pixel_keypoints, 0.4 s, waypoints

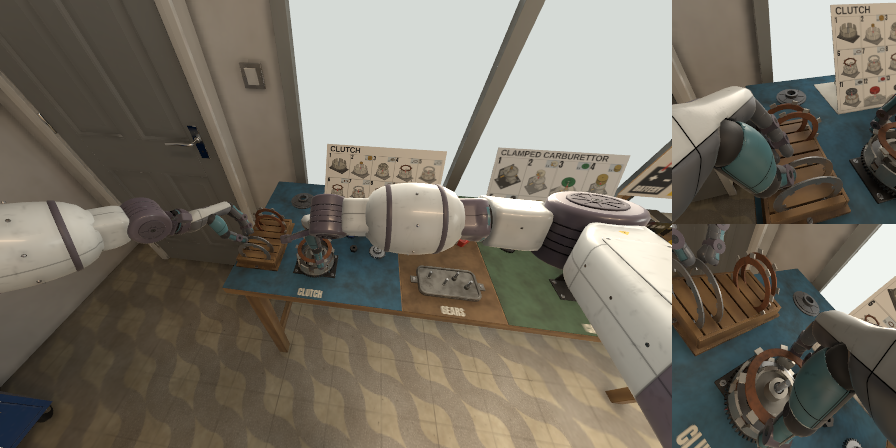R -64 77 705, 2 73 68, -29 -65 70, 71, tips 22 -5 154, 21 118 155, 9 56 78. L -290 33 711, 51 60 61, -11 75 -65, 12, tips 22 -42 153, 30 -74 155, 6 -74 154. Base. Head 6 46. Camera 645, 0 -70 -72

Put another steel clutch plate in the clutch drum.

R475494500483553495476519504t499499500i500501501m500499501 L378481502409521507410513496t500493501i500510500m500507500 B500499500 E499500
